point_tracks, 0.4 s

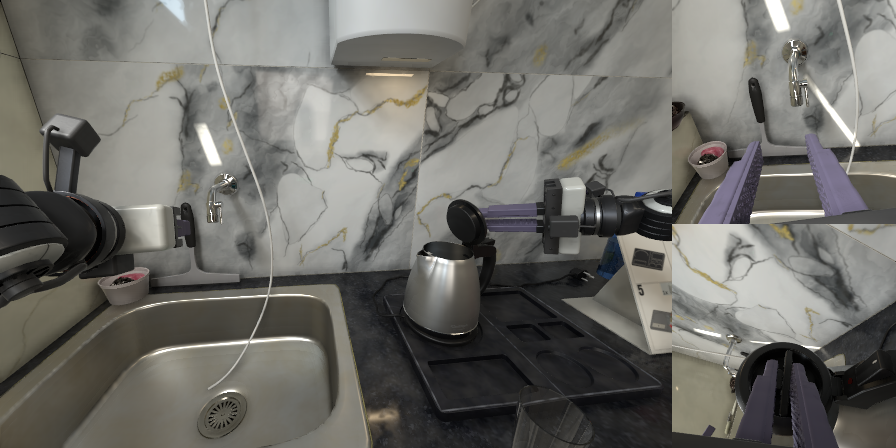R 281 -11 523, -82 1 58, 28 88 38, 14. L -273 9 398, -23 1 97, 97 -8 23, 46. Base. Head -18 18. Camera 417, 0 -95 -31
0: (544.5, 216.4, 0.454)
1: (469.1, 210.6, 0.517)
2: (470.4, 225.2, 0.530)
10: (116.3, 230.4, 0.281)
11: (186.0, 227.1, 0.406)
12: (139.0, 230.5, 0.390)
base: (0.000, 0.000, 0.000)
head: (-0.319, 0.315)

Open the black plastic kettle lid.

0: (549.2, 223.5, 0.462)
1: (475.9, 211.6, 0.522)
2: (474.7, 220.7, 0.529)
10: (115.7, 230.4, 0.281)
11: (185.6, 227.1, 0.405)
12: (138.6, 230.4, 0.390)
